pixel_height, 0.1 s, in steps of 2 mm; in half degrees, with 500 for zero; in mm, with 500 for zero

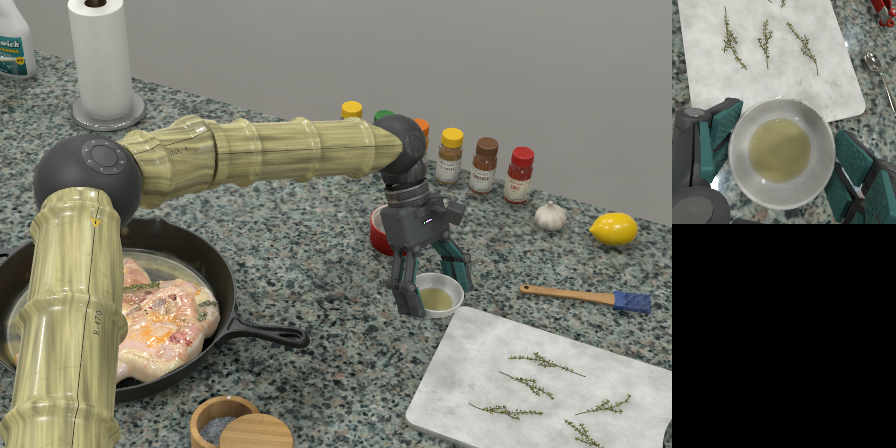R 185 1025 1081, 30 86 -40, -78 -2 -62, 83. Camera 2041, 2 64 77, 100 -4 0

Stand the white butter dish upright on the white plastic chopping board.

R466297503501496499491
